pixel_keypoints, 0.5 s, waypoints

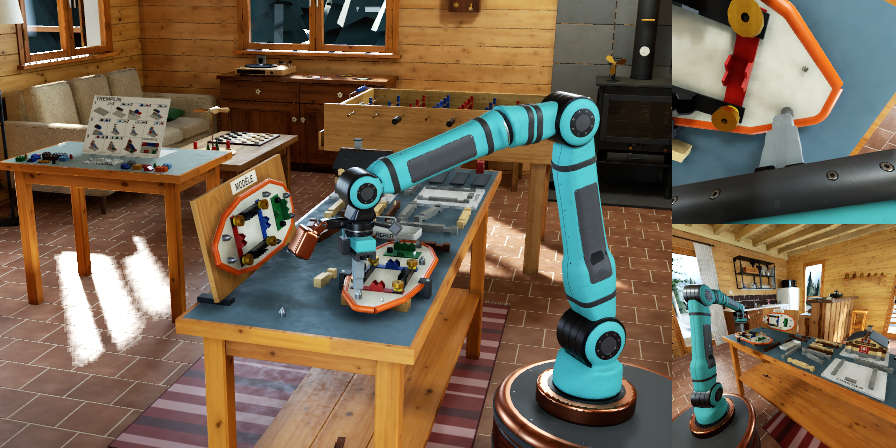R 50 136 1876, -1 96 28, 28 28 -92, 0. Base. Camera 735, 0 -96 -28

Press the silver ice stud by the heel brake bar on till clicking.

R522518501520590501522595502 B500500500
